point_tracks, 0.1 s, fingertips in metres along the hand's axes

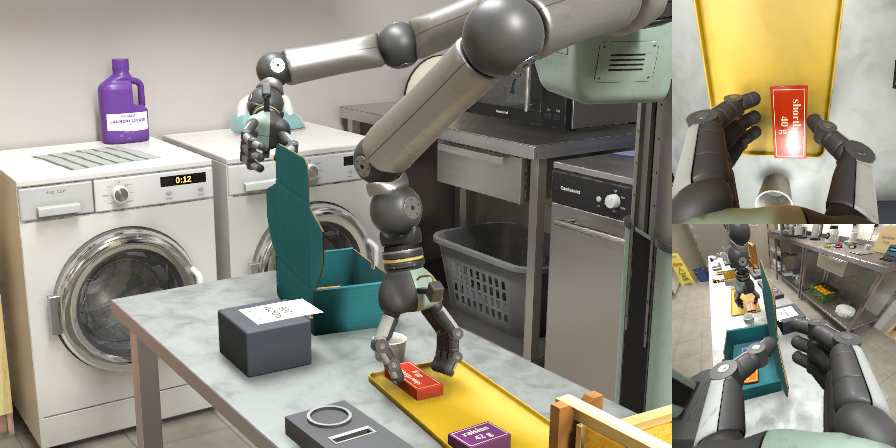R -126 -128 1781, 9 52 -85, -99 -3 -13, 16, tips 0 -17 145, 23 16 146, 0 16 146, -23 16 146. L 123 210 1384, 15 99 3, -94 15 -31, 54, tips 0 37 145, 23 -35 147, 0 -35 147, -23 -35 147. Base. Camera 584, -1 -97 -25
0: (266.1, 127.1, 1.883)
1: (277.7, 155.2, 1.784)
2: (258.6, 154.5, 1.779)
3 thumb: (0.000, -0.017, 0.145)
4 index: (0.023, 0.016, 0.146)
5 middle: (0.000, 0.016, 0.146)
6 ring: (-0.023, 0.016, 0.146)
10: (406.6, 285.5, 1.380)
11: (395.7, 371.4, 1.372)
12: (441.8, 361.3, 1.395)
13 thumb: (0.000, 0.037, 0.145)
14 index: (0.023, -0.035, 0.147)
15 middle: (0.000, -0.035, 0.147)
16 ring: (-0.023, -0.035, 0.147)
base: (0.000, 0.000, 0.000)

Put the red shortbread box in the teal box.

0: (266.0, 127.1, 1.883)
1: (277.6, 155.2, 1.784)
2: (258.3, 154.5, 1.779)
3 thumb: (0.000, -0.018, 0.145)
10: (409.7, 285.1, 1.382)
11: (398.9, 371.0, 1.374)
12: (445.2, 360.6, 1.397)
16 ring: (-0.023, -0.036, 0.147)
